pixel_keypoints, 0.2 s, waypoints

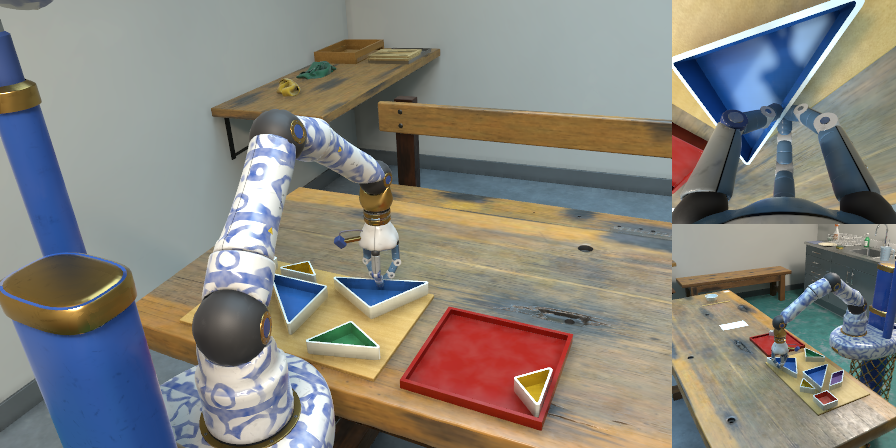R 104 128 1406, 8 91 41, 26 -41 87, 0, tips 0 -10 146, 5 4 146, -5 4 145. Base. Camera 790, -9 -89 -44

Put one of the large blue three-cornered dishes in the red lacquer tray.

R541501494541581480546562507t500530478i466479463m534479464 B500500500
